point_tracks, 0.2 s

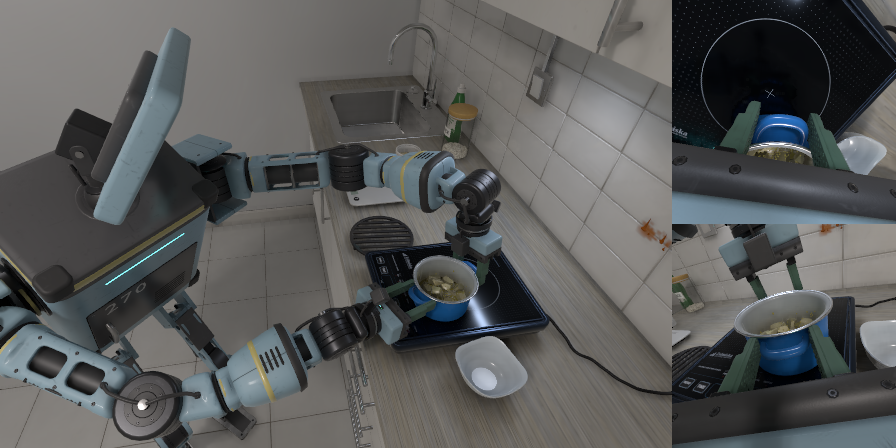R 170 146 802, 84 -26 47, 53 54 -65, 53. L 296 107 868, 13 81 57, 52 43 -74, 52. Camera 753, 0 -76 -64
0: (371.2, 315.9, 0.745)
1: (406.3, 282.8, 0.825)
2: (430.3, 306.4, 0.778)
10: (472.0, 227.6, 0.800)
11: (480.9, 279.9, 0.842)
12: (456.1, 263.0, 0.895)

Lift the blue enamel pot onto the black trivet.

0: (371.3, 315.5, 0.745)
1: (407.9, 283.8, 0.822)
2: (428.7, 304.3, 0.781)
10: (471.8, 227.7, 0.800)
11: (478.8, 278.9, 0.845)
12: (457.4, 264.2, 0.891)
